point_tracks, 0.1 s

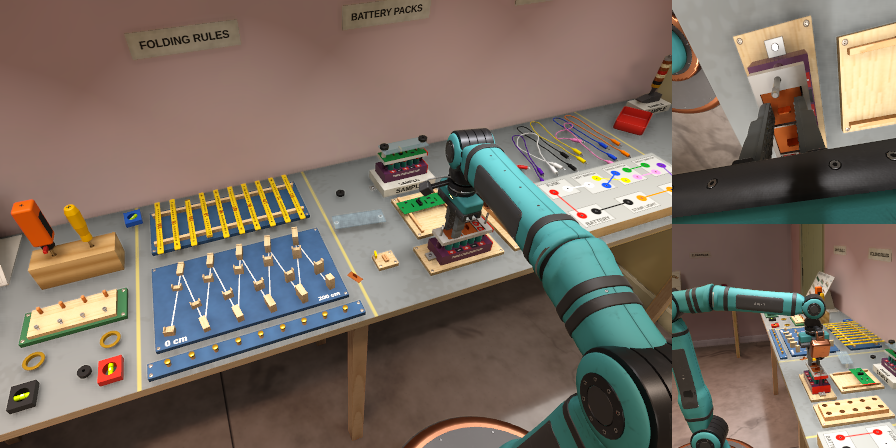R 283 12 1047, 2 75 67, -33 -62 71, 22. Camera 809, -2 -74 -67
0: (460.5, 188.5, 0.967)
1: (456.5, 233.6, 1.032)
2: (447.4, 222.7, 1.062)

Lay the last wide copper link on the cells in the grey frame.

0: (460.5, 188.8, 0.968)
1: (457.0, 234.5, 1.031)
2: (446.8, 222.2, 1.065)
